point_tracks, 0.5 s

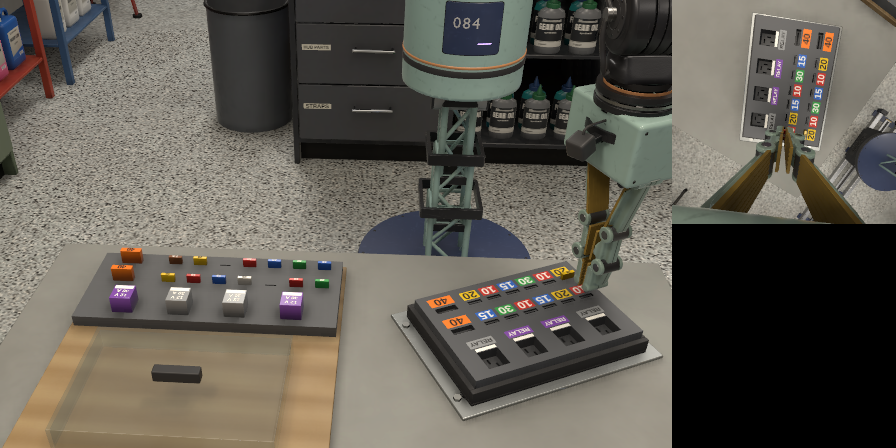R 335 61 963, 0 84 55, -36 -51 78, 4. Base. Camera 659, 0 -84 -55
0: (611.3, 191.0, 0.897)
1: (598.0, 275.1, 0.954)
2: (586.5, 265.0, 0.972)
base: (0.000, 0.000, 0.000)

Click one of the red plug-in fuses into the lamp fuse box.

0: (608.9, 194.3, 0.900)
1: (595.6, 277.4, 0.958)
2: (585.9, 268.8, 0.973)
